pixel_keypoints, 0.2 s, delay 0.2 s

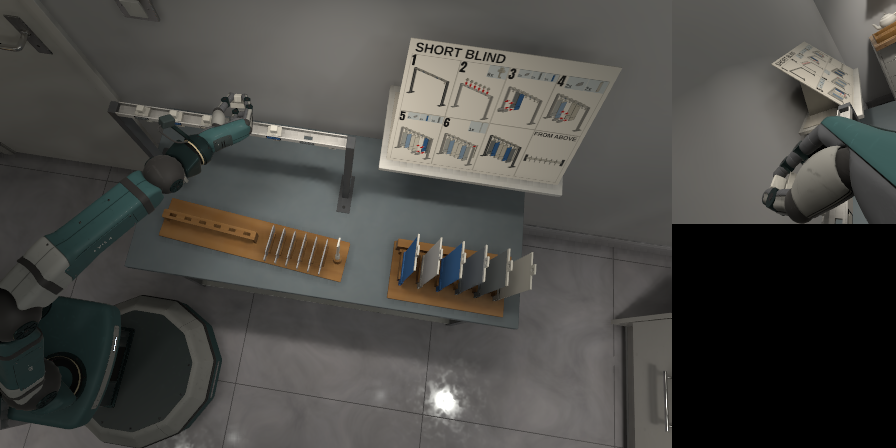R -213 -272 998, 4 -86 51, 99 9 6, 4, tips 16 33 124, 16 60 126, 7 44 67. Base. Camera 1316, 1 -27 -96

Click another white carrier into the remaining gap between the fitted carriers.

R393375500397312501405313500t501504499i501496499m500500501 B500500500
